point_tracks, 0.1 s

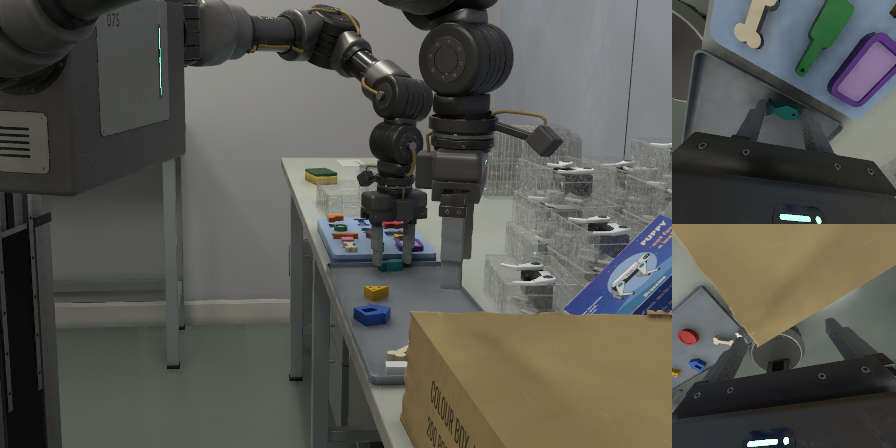R 126 39 958, -2 98 22, -22 21 -95, 110. L 102 61 1657, -2 98 22, 92 -7 38, 48. Camera 452, 2 -98 -22
0: (461.2, 146.0, 0.932)
1: (461.2, 245.6, 1.020)
2: (449.7, 277.0, 0.896)
10: (393.6, 191.3, 1.631)
11: (408.2, 255.1, 1.670)
12: (374.2, 258.2, 1.644)

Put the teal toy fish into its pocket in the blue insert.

0: (461.2, 146.0, 0.932)
1: (461.2, 245.6, 1.020)
2: (449.5, 277.0, 0.896)
10: (393.2, 191.5, 1.630)
11: (405.2, 255.6, 1.667)
12: (377.0, 258.2, 1.646)
